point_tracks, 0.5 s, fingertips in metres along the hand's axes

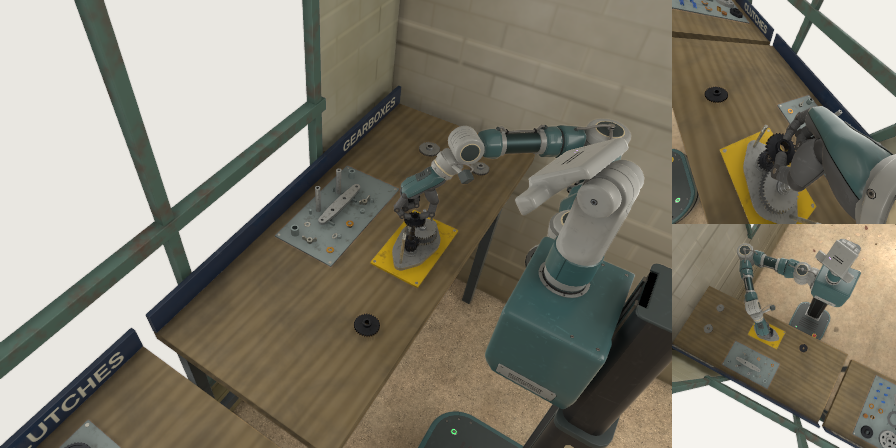R 196 -12 1311, 0 82 57, -100 1 -2, 10, tips 18 29 107, 18 63 108, 7 45 62, -10 42 56, -22 42 51. Base. Camera 1091, 0 -68 -73
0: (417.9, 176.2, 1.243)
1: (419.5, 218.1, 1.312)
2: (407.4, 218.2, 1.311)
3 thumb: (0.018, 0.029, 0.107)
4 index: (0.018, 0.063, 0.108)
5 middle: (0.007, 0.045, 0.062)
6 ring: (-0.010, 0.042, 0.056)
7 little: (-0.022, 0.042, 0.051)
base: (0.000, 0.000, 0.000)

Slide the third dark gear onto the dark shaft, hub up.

0: (417.8, 176.6, 1.244)
1: (417.5, 218.4, 1.313)
2: (409.5, 218.5, 1.312)
3 thumb: (0.019, 0.037, 0.103)
4 index: (0.019, 0.052, 0.102)
6 ring: (-0.011, 0.043, 0.055)
